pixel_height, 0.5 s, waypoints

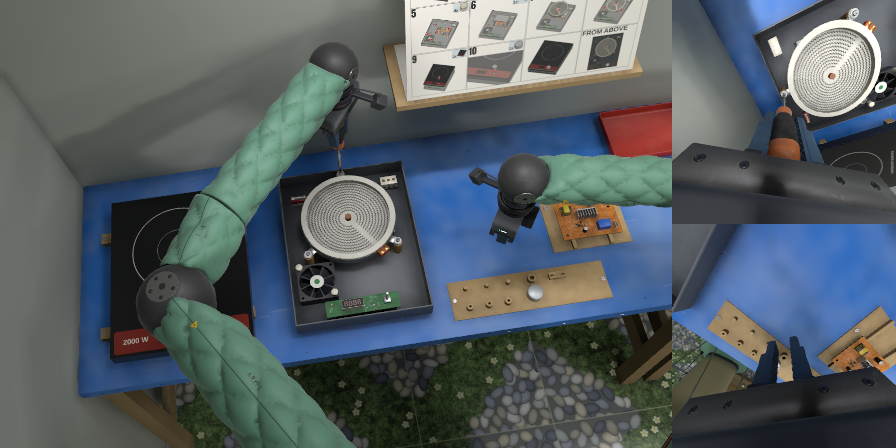R 276 1298 647, 0 100 0, 44 0 90, 17. L -52 1211 834, 0 100 0, -46 0 -89, 29. Base. Camera 1415, -4 89 46, 100 5 0

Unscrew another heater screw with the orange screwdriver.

R504232117 L338135198500443499471 B500500500
